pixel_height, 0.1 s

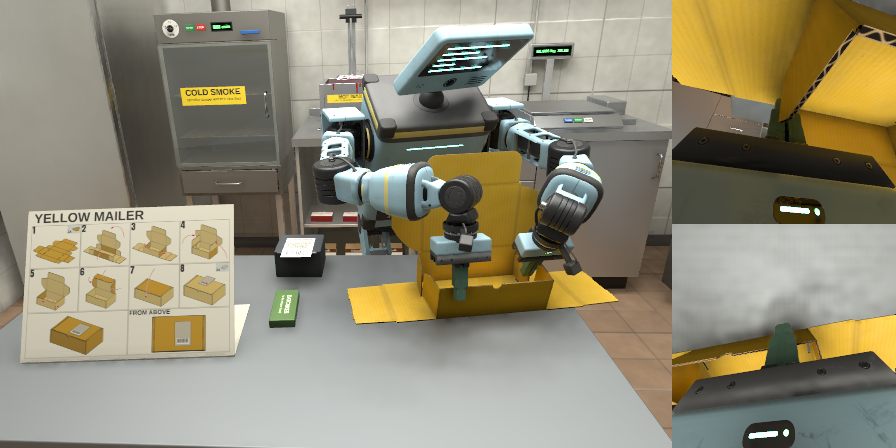R 236 507 857, 1 99 -15, -99 0 -11, 0. L 431 534 1001, -6 86 50, -99 -1 -11, 2. Base. Camera 583, -1 37 93, 100 4 0

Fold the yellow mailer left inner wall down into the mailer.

R456289076501500500501 L526271044498500500498 B500500500
